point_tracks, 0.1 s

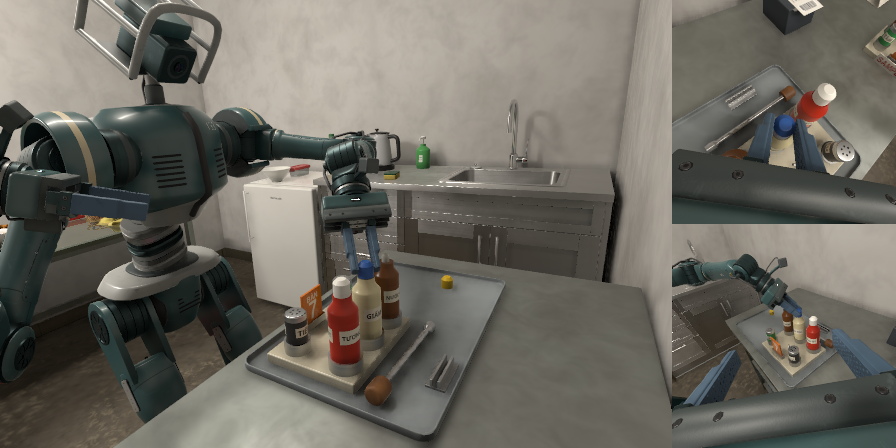R -256 -24 502, 89 13 43, 41 15 -90, 110. L 46 64 613, 13 87 -47, -99 9 -11, 24. Base. Camera 390, -6 -96 -27
0: (22.3, 189.1, 0.450)
1: (139.5, 199.3, 0.560)
2: (134.6, 210.5, 0.443)
10: (352.2, 199.5, 0.669)
11: (350.4, 264.9, 0.611)
12: (377.4, 262.1, 0.616)
base: (0.000, 0.000, 0.000)

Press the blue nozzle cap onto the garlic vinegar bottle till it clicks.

0: (22.8, 189.8, 0.449)
1: (140.0, 199.9, 0.559)
2: (135.4, 211.5, 0.442)
10: (353.1, 207.3, 0.670)
11: (354.0, 273.8, 0.615)
12: (374.7, 271.7, 0.619)
